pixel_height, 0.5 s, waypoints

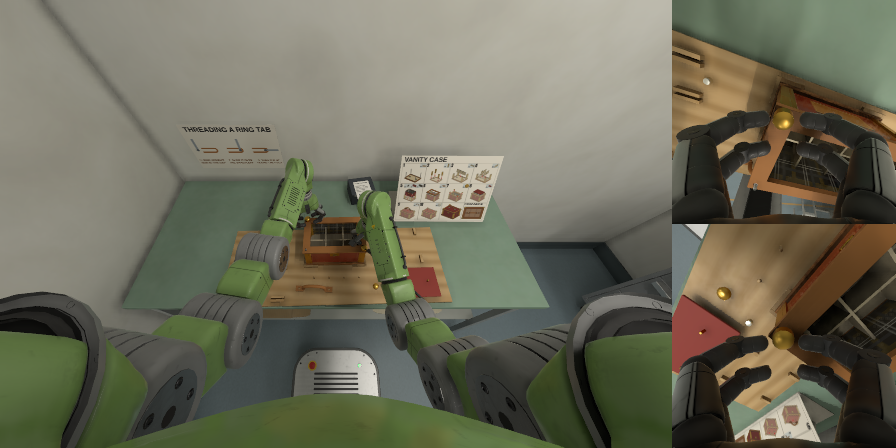R 118 740 402, 5 100 5, -68 0 73, 29, tips 19 -23 130, 18 22 131, -18 22 131, -18 -22 131. L -109 740 507, 2 100 -6, 94 0 34, 29, tips 18 23 130, 18 -22 131, -18 -22 131, -18 22 131. Base. Head 0 56. Camera 877, 0 83 56, 100 0 0

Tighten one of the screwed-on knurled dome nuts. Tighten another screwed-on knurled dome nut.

R364243132500446500490t500503500i500495500m500493500r500507500 L310222131500446500490t500498500i500505500m500505500r500495500 B500500500 E501500
